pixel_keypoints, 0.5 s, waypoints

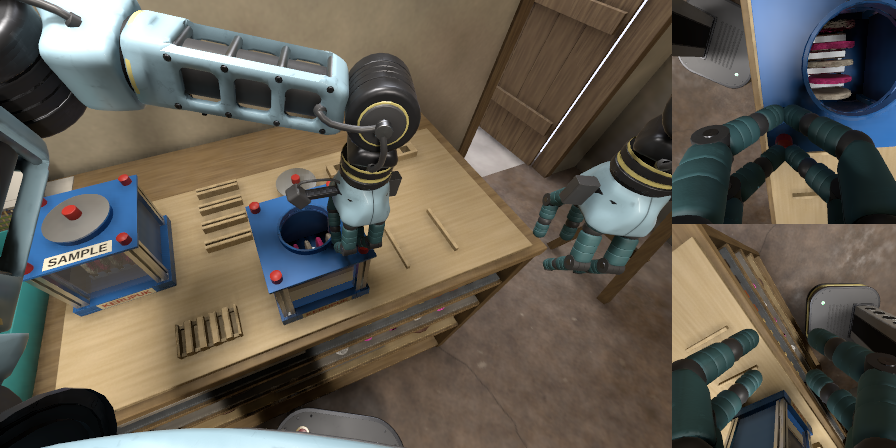R 304 31 411, 0 59 81, -13 80 -58, 36, tips 18 -26 131, 19 26 131, -19 26 131, -19 -26 131. L 21 22 457, -9 61 79, -29 -78 56, 0, tips 19 6 131, 19 -7 131, -19 -5 131, -19 7 131. Base. Head 7 54. Camera 1456, 0 -59 -81

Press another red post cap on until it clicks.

R791443496715507500729564493t500501500i500500500m500500499r500500500 L525460565513528553517543554t500498499i500504498m500505498r500496498 B500500500
